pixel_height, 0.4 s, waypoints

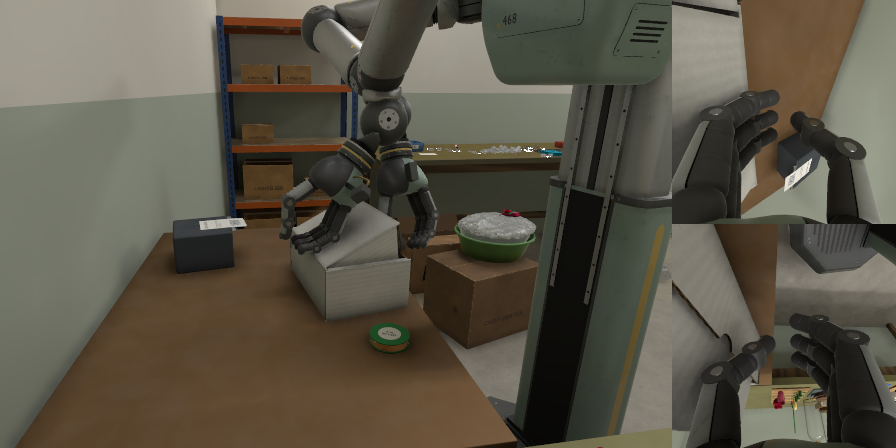R 134 259 724, 14 93 -35, 95 -3 32, 15, tips 0 -18 146, 23 15 146, 0 14 147, -23 14 146. L -65 228 655, -61 77 -20, -73 -64 -25, 12, tips 0 16 145, 23 -14 146, 0 -14 146, -23 -13 146. Base. Camera 340, 0 30 95, 100 -1 0

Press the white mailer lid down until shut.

R410238082500500500501t500500499i500502501m500502500r500503501 L295238106499500502505t500500500i500496501m500495501r500494502 B500500500
